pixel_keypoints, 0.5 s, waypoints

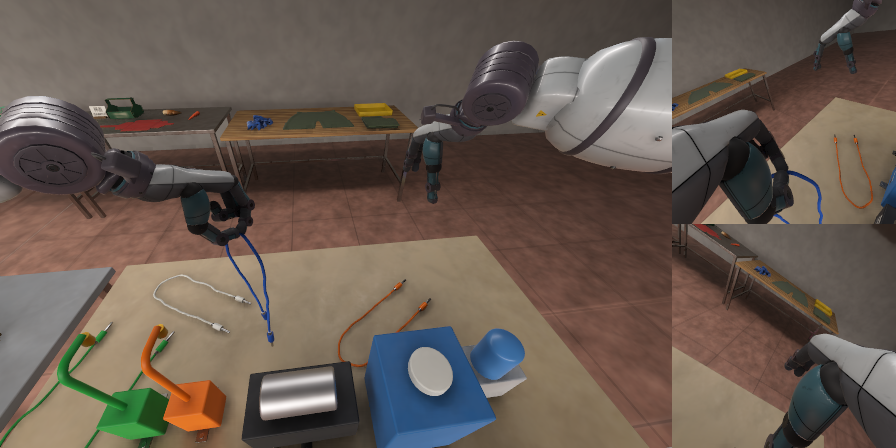R 205 -109 585, 0 76 65, -11 -65 75, 119, tips 21 -14 152, 30 130 154, 6 130 155. L -182 21 455, 30 80 52, -38 60 -70, 0, tips 24 -48 133, 28 -63 136, 9 -56 78. Base. Camera 1548, 0 -76 -65

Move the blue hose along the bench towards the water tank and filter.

R596357501595456501573412501 L424450699446524677451516672t503483491i504518487m500500499 B500500500
